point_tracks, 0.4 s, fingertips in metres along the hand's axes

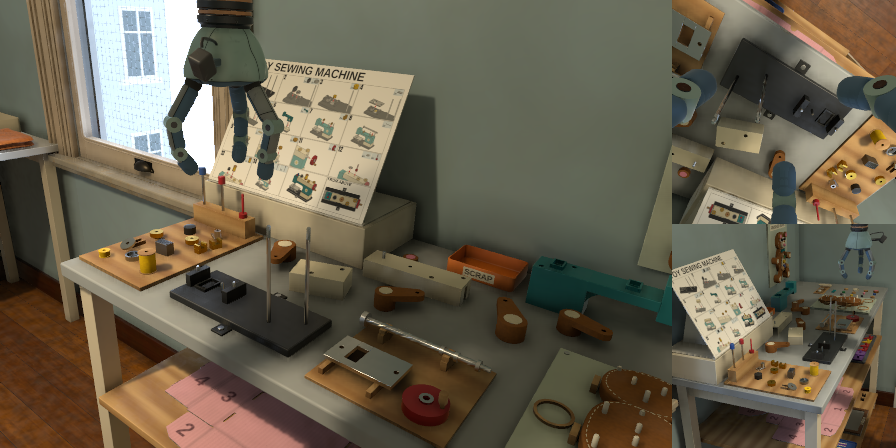R -128 -77 621, -4 94 35, -83 -23 51, 81, tips 0 -54 146, 39 23 147, -39 23 147. Base. Camera 435, 5 -93 -37
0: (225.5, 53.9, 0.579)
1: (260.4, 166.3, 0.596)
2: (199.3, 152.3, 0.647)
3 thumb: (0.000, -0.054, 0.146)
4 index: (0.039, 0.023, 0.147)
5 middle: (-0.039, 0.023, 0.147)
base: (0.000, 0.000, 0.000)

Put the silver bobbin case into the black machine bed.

0: (199.5, 79.9, 0.639)
1: (222.4, 178.7, 0.665)
2: (185.6, 169.5, 0.698)
3 thumb: (0.000, -0.036, 0.147)
4 index: (0.024, 0.013, 0.147)
5 middle: (-0.024, 0.013, 0.147)
